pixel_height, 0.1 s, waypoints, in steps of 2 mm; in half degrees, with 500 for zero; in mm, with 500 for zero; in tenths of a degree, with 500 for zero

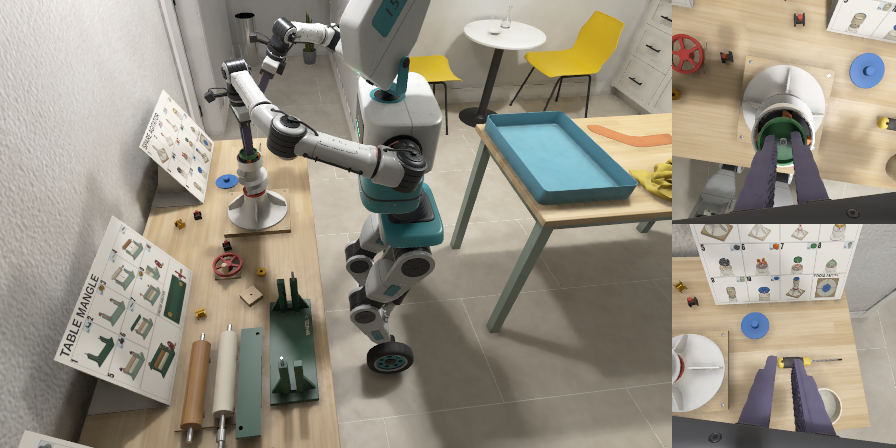R -273 681 1361, -44 90 4, 9 0 100, 19. L -276 734 1104, 0 100 0, -42 0 91, 17. Base. Camera 1791, 1 69 72, 100 -1 0

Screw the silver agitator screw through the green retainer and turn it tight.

R257096555 L247149528500442500500 B500500500
